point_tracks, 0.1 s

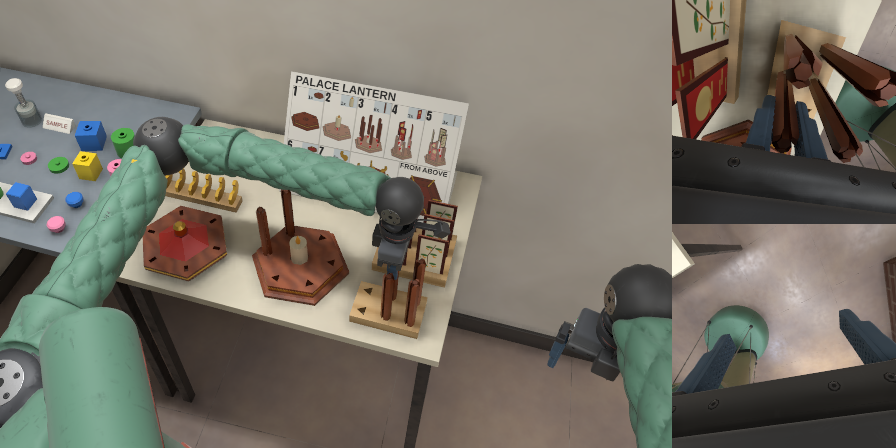R 379 224 964, 2 63 78, 87 38 -33, 110. L 119 90 1344, 2 63 78, -30 75 -59, 20. Base. Camera 1236, -2 -63 -78
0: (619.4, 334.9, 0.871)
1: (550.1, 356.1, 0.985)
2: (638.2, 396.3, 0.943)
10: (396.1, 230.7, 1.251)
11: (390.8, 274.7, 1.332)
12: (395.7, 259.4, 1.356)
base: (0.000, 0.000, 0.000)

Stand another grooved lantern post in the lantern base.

0: (619.4, 334.9, 0.871)
1: (550.1, 356.0, 0.985)
2: (638.2, 396.2, 0.943)
10: (395.9, 222.9, 1.234)
11: (391.9, 264.1, 1.321)
12: (394.3, 256.4, 1.333)
